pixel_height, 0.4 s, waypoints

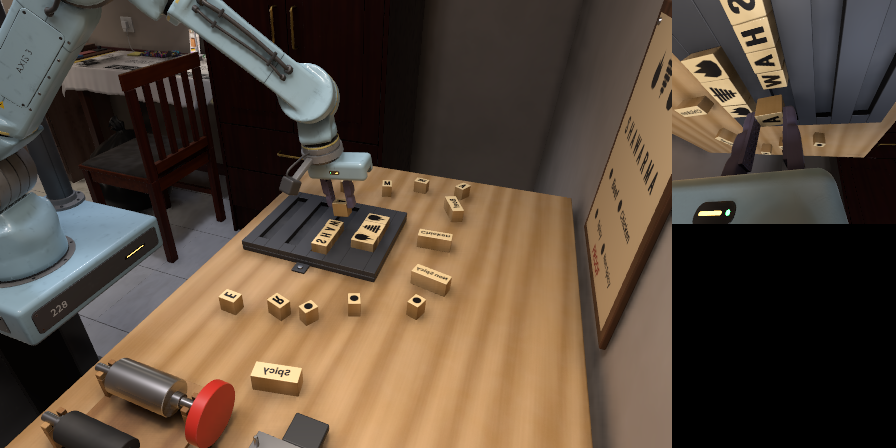R -7 379 681, 18 98 6, -91 14 40, 27. Base. Camera 449, -1 54 84, 100 1 0

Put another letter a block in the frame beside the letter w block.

R332198070500498500492 B500500500
